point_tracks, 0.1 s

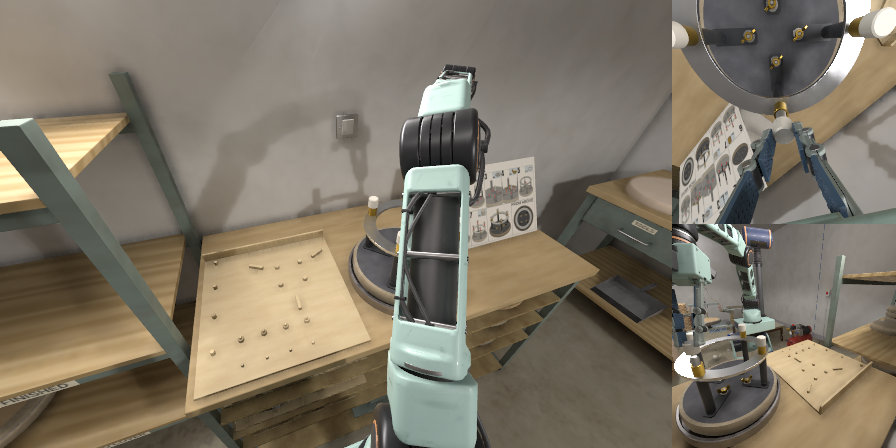R 281 -144 799, 5 61 79, -97 -16 19, 28. Base. Camera 681, 0 -79 -61
0: (436.1, 143.0, 0.704)
1: (434.3, 177.2, 0.794)
2: (418.1, 175.3, 0.804)
base: (0.000, 0.000, 0.000)

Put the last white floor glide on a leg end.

0: (435.9, 143.6, 0.705)
1: (429.6, 177.1, 0.798)
2: (422.9, 176.3, 0.802)
